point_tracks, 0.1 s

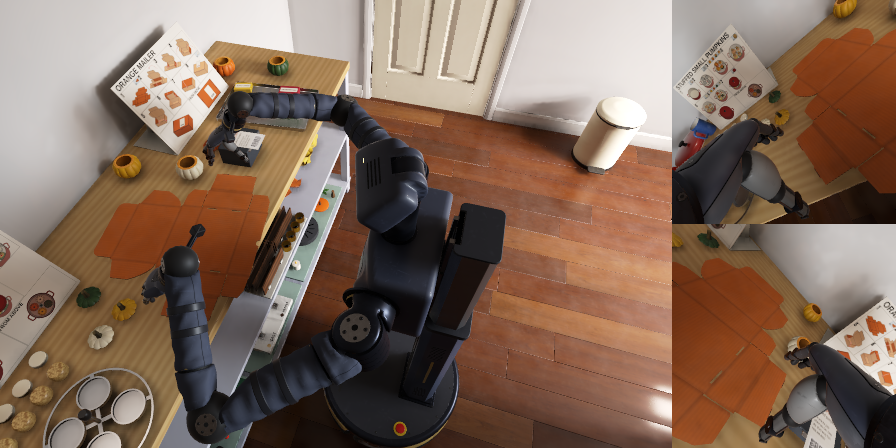R -339 -200 1345, 15 59 79, -99 3 16, 96, tips 15 -12 123, 21 106 124, 4 106 125, -13 107 122, -28 104 102. L -393 173 1061, 12 60 79, 96 13 -24, 96, tips 15 12 123, 21 -106 124, 4 -106 125, -13 -107 122, -28 -104 102. Base. Camera 1951, -3 -59 -81
0: (213.1, 130.5, 1.250)
1: (244.9, 158.5, 1.336)
2: (210.1, 160.5, 1.355)
3: (0.015, -0.012, 0.123)
4: (0.021, 0.106, 0.124)
5: (0.004, 0.106, 0.125)
6: (-0.013, 0.107, 0.122)
7: (-0.028, 0.104, 0.102)
10: (155.2, 267.5, 0.966)
11: (197.6, 296.6, 1.047)
12: (156.8, 288.9, 1.075)
13: (0.015, 0.012, 0.123)
14: (0.021, -0.106, 0.124)
15: (0.004, -0.106, 0.125)
16: (-0.013, -0.107, 0.122)
17: (-0.028, -0.104, 0.102)
base: (0.000, 0.000, 0.000)

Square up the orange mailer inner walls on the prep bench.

0: (208.1, 136.3, 1.282)
1: (239.3, 162.9, 1.370)
2: (205.2, 165.0, 1.387)
10: (153.6, 260.6, 1.006)
11: (195.0, 288.7, 1.087)
12: (155.6, 282.1, 1.114)
